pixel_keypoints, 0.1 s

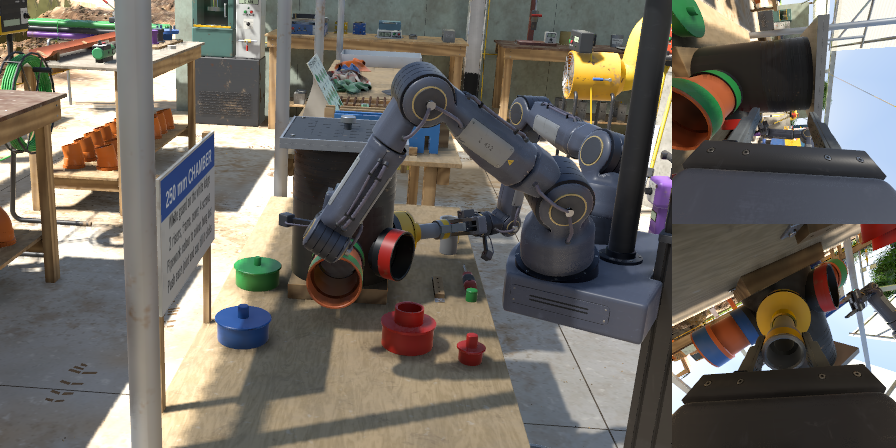R 272 16 2131, -89 10 -44, 44 -5 -90, 50. L 2 -38 1663, 8 -29 95, 21 -93 -31, 69. Base. Camera 1420, 4 -95 -30

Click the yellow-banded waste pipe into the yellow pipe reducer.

R634501498591508496603507500 L495497500 B500500500
